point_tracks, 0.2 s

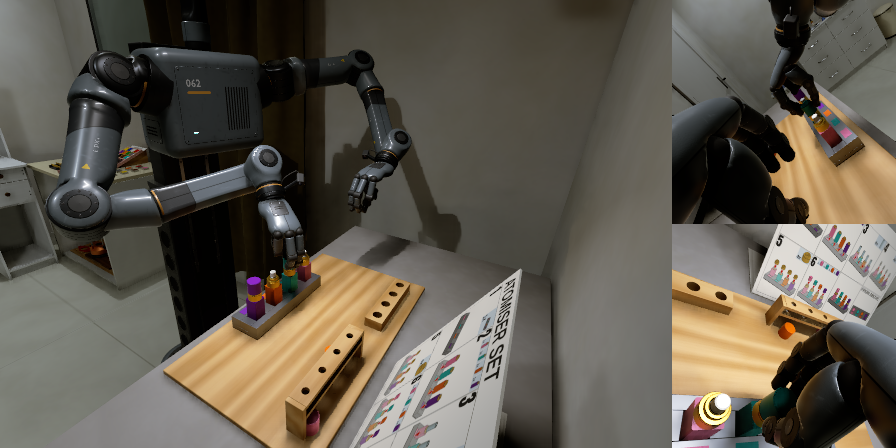R -105 78 739, -3 92 39, 48 35 -80, 24, tips 16 25 123, 25 66 124, 6 65 125, -13 42 57. L 66 -46 882, -21 97 12, 51 1 86, 36, tips 17 -20 123, 26 -73 125, 6 -72 124, -13 -40 67. Camera 493, 4 -91 -40
0: (287.0, 207.8, 0.692)
1: (285.1, 253.4, 0.756)
2: (292.2, 262.0, 0.721)
3: (0.016, 0.025, 0.123)
4: (0.025, 0.066, 0.124)
5: (0.006, 0.065, 0.125)
6: (-0.013, 0.042, 0.057)
10: (369.3, 161.9, 0.868)
11: (363.7, 206.5, 0.906)
12: (354.6, 205.4, 0.858)
13: (0.017, -0.020, 0.123)
14: (0.026, -0.073, 0.125)
15: (0.006, -0.072, 0.124)
16: (-0.013, -0.040, 0.067)

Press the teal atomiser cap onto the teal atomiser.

0: (287.0, 207.8, 0.692)
1: (284.2, 252.4, 0.761)
2: (293.2, 263.1, 0.716)
3: (0.016, 0.021, 0.123)
4: (0.026, 0.073, 0.124)
5: (0.006, 0.073, 0.125)
6: (-0.013, 0.041, 0.062)
10: (369.3, 161.9, 0.868)
11: (363.7, 206.5, 0.905)
12: (354.6, 205.4, 0.858)
